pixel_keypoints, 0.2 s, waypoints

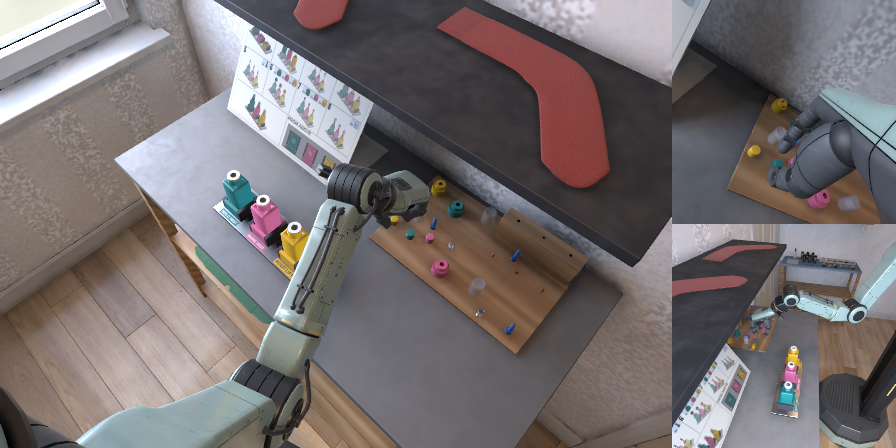R 123 -17 965, 5 52 85, 77 -56 30, 11, tips 20 35 149, 21 77 150, 8 52 90, -13 48 80. Base. Camera 888, -1 -55 -83

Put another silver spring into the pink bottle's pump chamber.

R587449503577504504585494502t500500500i500500500m500500500r500501499 B500500500
